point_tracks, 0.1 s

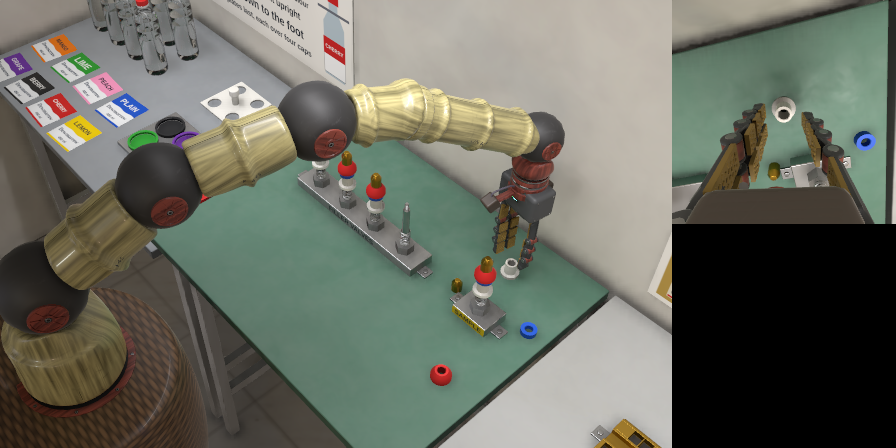R 335 50 1507, 2 69 72, 51 62 -60, 43. Base. Camera 1203, -3 -69 -73
0: (523.0, 204.2, 1.420)
1: (502.8, 238.8, 1.526)
2: (524.2, 260.2, 1.488)
base: (0.000, 0.000, 0.000)

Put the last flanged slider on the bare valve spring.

0: (522.4, 205.8, 1.422)
1: (503.1, 239.9, 1.528)
2: (524.4, 261.3, 1.490)
